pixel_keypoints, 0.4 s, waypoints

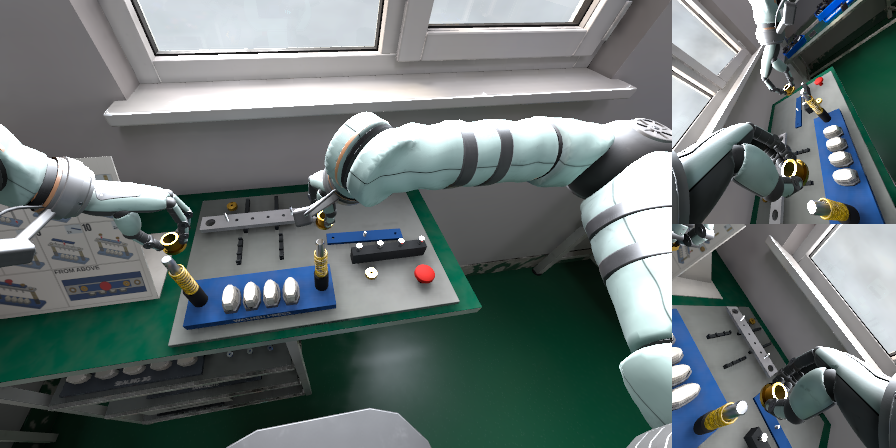R -20 -14 451, -2 65 76, -41 -70 58, 16, tips 13 24 104, 20 53 106, 5 53 105. L -241 21 382, -2 65 76, -76 49 -44, 16, tips 12 -23 104, 21 -51 106, 5 -52 105. Base. Head -9 41. Camera 550, 2 -65 -76

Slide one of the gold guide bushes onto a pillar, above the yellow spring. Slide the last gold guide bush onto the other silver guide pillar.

R478419443483513462480500444t501514496i499493498m500494498 L271446561313540556327529537t503485496i498510497m500506498 B500500500
